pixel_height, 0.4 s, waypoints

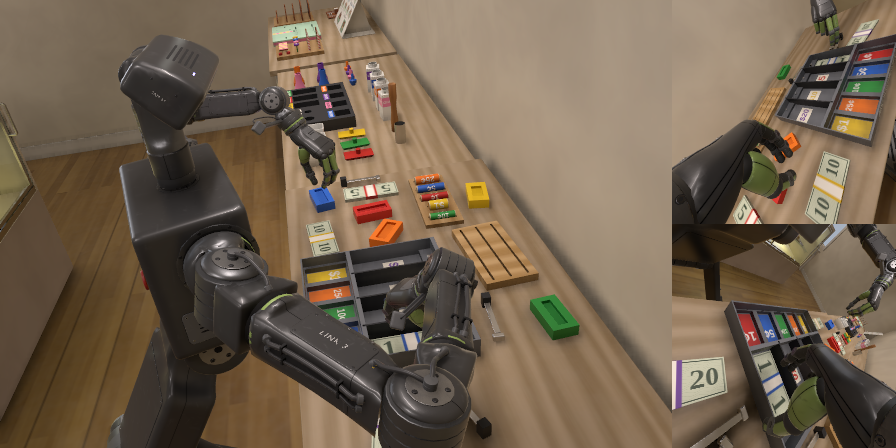R 50 746 795, 13 98 11, -65 0 76, 78, tips 15 0 124, 24 93 126, 6 93 125, -10 40 66, -21 39 59. L -123 665 1262, 0 100 -1, -87 0 49, 16, tips 15 -31 124, 24 -63 125, 6 -63 125, -10 -41 66, -21 -39 60. Base. Camera 847, -7 53 84, 99 12 0

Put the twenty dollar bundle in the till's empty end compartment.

R399348091491451506499t500500500i500500500m500500500r500500500l500500500 L319180182t500500500m500500500r500500500l500500500
